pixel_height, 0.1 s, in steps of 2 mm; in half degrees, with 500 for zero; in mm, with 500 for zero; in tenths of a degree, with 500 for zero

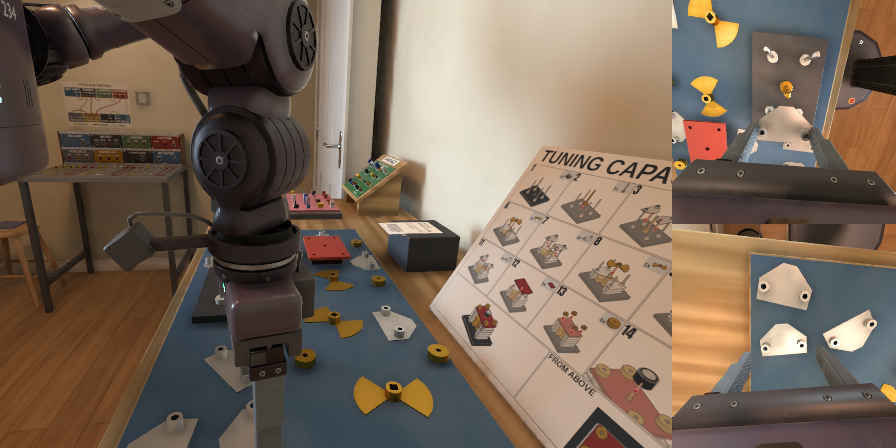R -59 239 268, 0 100 0, -35 0 94, 84. L -147 176 589, 0 100 0, -98 0 -18, 69. Base. Camera 1148, 1 29 96, 100 -4 0

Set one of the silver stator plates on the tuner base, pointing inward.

R258393455 L243222484500500500496 B500500500
